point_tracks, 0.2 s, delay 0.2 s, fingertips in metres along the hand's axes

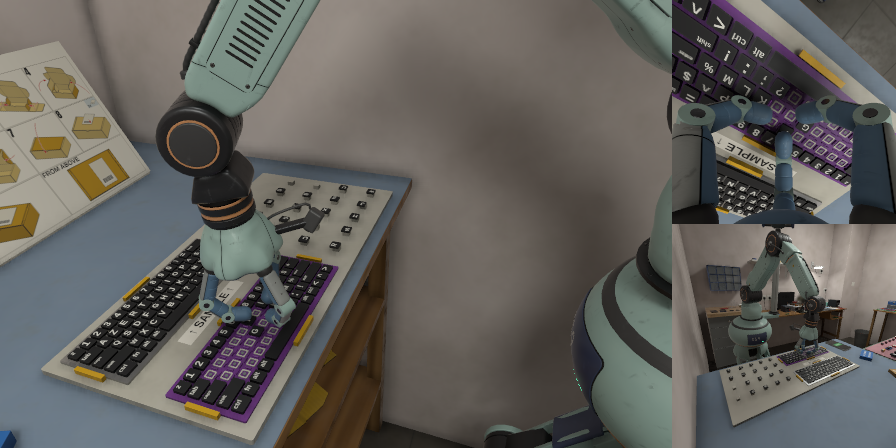R -93 114 613, 16 82 54, -26 56 -78, 26, tips 0 -21 133, 18 10 133, -18 10 133. Base. Camera 435, -2 -85 -52
0: (236.7, 235.8, 0.548)
1: (268.7, 299.5, 0.631)
2: (255.2, 325.0, 0.595)
3 thumb: (0.000, -0.021, 0.133)
4 index: (0.018, 0.010, 0.133)
5 middle: (-0.018, 0.010, 0.133)
base: (0.000, 0.000, 0.000)

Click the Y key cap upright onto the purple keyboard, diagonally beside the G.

0: (239.1, 246.3, 0.555)
1: (271.0, 307.2, 0.639)
2: (257.5, 333.5, 0.602)
5 middle: (-0.019, 0.011, 0.134)
